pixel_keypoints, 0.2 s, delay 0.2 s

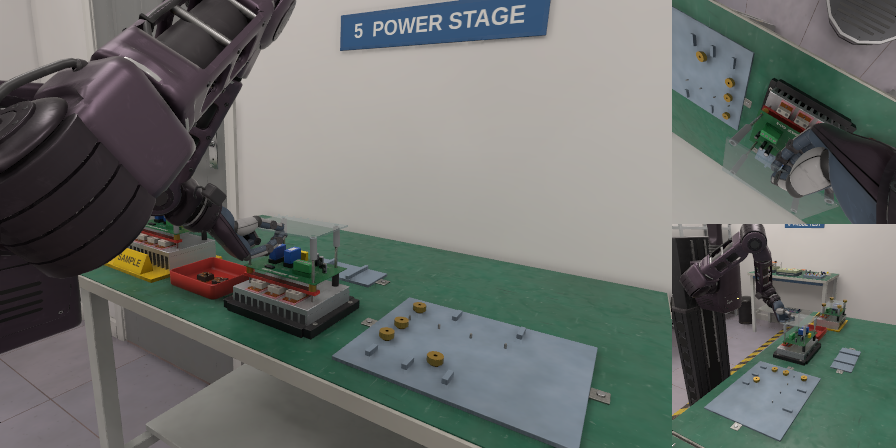R -93 12 695, 76 -19 62, 3 96 27, 0, tips 13 34 104, 20 44 105, 5 45 105, -9 36 47, -18 35 43. Base. Camera 324, 2 -97 -24

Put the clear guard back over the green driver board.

R370539501440504501441522501t502519491i497492496m499494498r500500500l501499501 B500500500
